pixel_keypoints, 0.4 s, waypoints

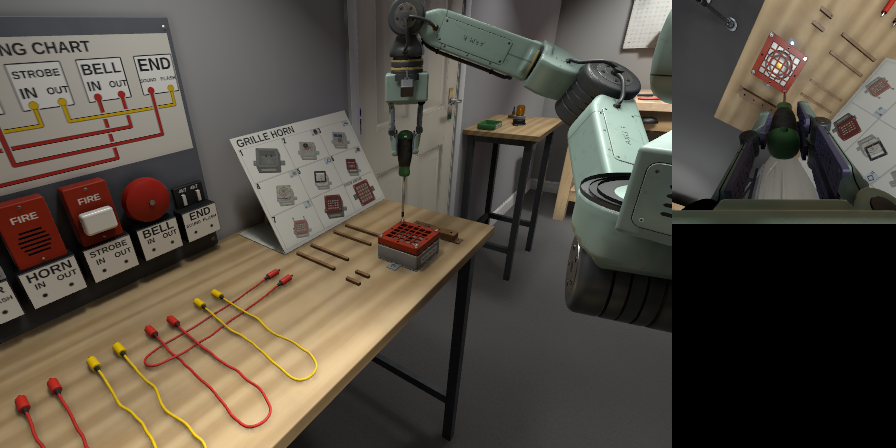R 151 -172 807, 6 90 43, -99 -2 17, 31. Base. Camera 449, -6 -90 -44

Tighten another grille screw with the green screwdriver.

R569297503577383504558383502 B500500500
